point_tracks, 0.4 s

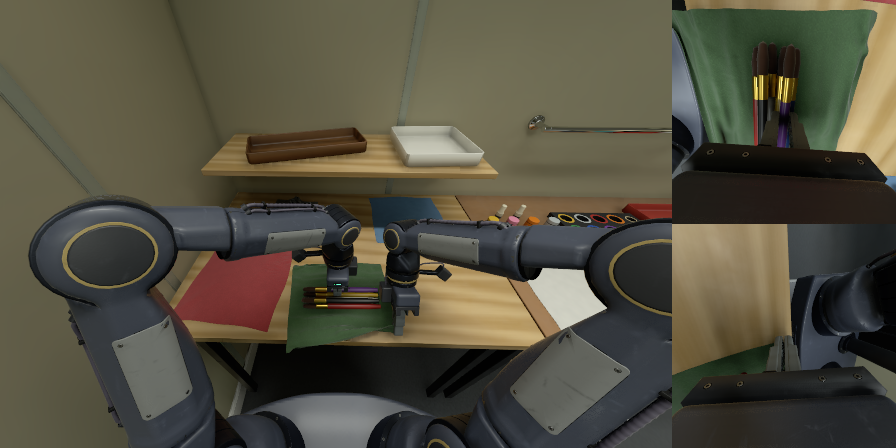R 143 243 521, 0 97 24, 0 24 -97, 2. L 4 169 590, 0 74 67, 1 -67 74, 14. Base. Head 0 42. Camera 549, 0 -74 -67
0: (400.3, 280.4, 0.492)
1: (395.4, 324.0, 0.532)
2: (397.9, 330.5, 0.511)
10: (336.9, 258.1, 0.509)
11: (336.5, 281.6, 0.602)
12: (336.4, 292.9, 0.577)
base: (0.000, 0.000, 0.000)
head: (-0.001, 0.735)

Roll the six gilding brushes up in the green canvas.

0: (400.2, 280.5, 0.492)
1: (395.2, 323.7, 0.533)
2: (398.0, 331.0, 0.509)
10: (336.9, 258.3, 0.508)
11: (336.5, 279.2, 0.607)
12: (336.4, 295.6, 0.571)
head: (-0.001, 0.736)
